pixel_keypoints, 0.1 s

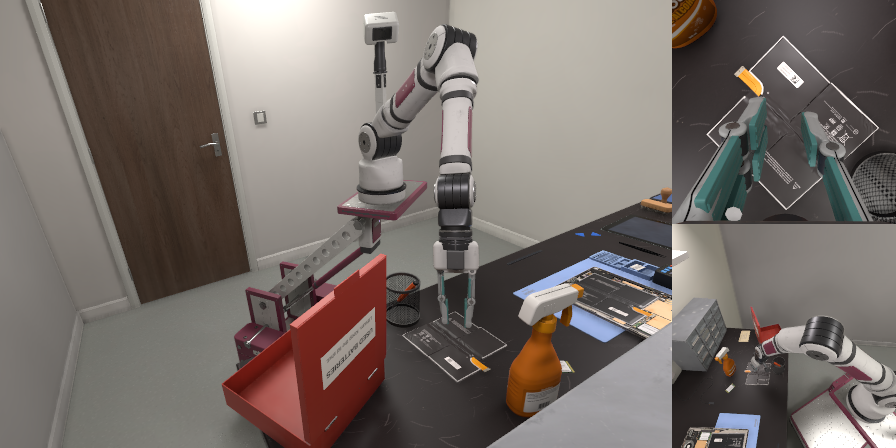R 242 183 748, 3 100 5, -95 1 31, 30. Camera 1413, -8 -92 -38

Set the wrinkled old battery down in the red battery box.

R618547502639637496598633508
